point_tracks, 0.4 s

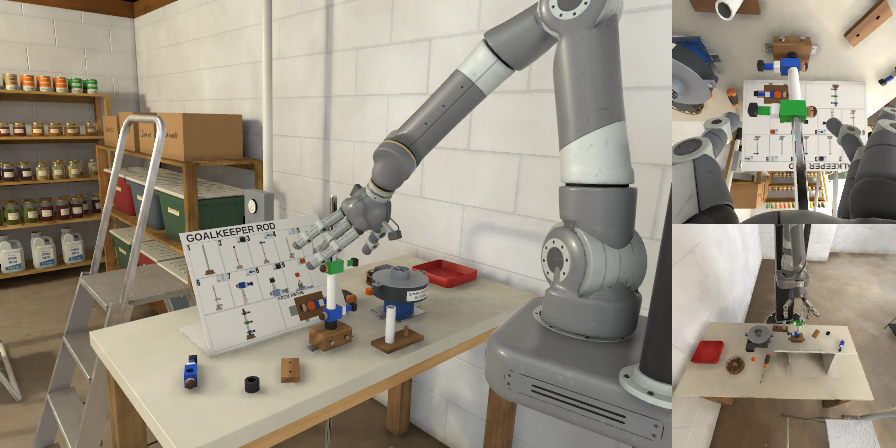R 24 64 1129, -38 73 57, -77 9 -63, 120, tips 0 -73 176, 30 123 159, 0 70 178, -30 125 157. Base. Camera 546, 2 -98 -22
0: (365.9, 212.3, 1.061)
1: (366.6, 246.6, 1.173)
2: (321.5, 253.9, 1.085)
3: (0.000, -0.073, 0.176)
4: (0.030, 0.123, 0.159)
5: (0.000, 0.070, 0.178)
6: (-0.030, 0.125, 0.157)
base: (0.000, 0.000, 0.000)

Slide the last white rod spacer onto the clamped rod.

0: (375.2, 199.3, 1.040)
1: (370.4, 236.4, 1.143)
2: (335.1, 241.7, 1.073)
3: (0.000, -0.061, 0.176)
4: (0.030, 0.125, 0.157)
5: (0.000, 0.051, 0.178)
6: (-0.030, 0.125, 0.156)
